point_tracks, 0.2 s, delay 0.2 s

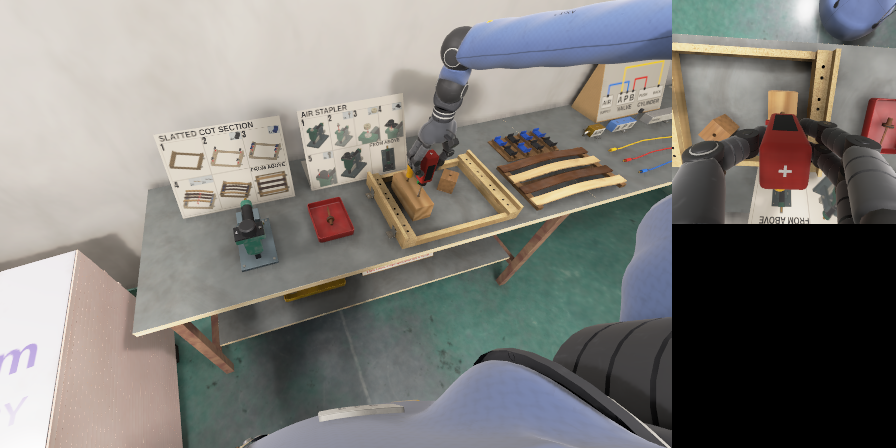R 296 -185 973, 0 64 77, -96 22 -19, 36, tips 0 -30 176, 15 28 178, -15 28 178. Base. Head -17 51. Camera 852, 0 -63 -78
0: (435.8, 134.1, 0.881)
1: (433.7, 164.5, 0.979)
2: (418.4, 167.7, 0.968)
3: (0.000, -0.030, 0.176)
4: (0.015, 0.028, 0.178)
5: (-0.015, 0.028, 0.178)
base: (0.000, 0.000, 0.000)
head: (-0.291, 0.888)

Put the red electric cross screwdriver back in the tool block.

0: (433.3, 143.6, 0.905)
1: (429.1, 172.5, 1.002)
2: (418.1, 174.8, 0.994)
3: (0.000, -0.004, 0.167)
4: (0.015, 0.006, 0.171)
5: (-0.015, 0.007, 0.171)
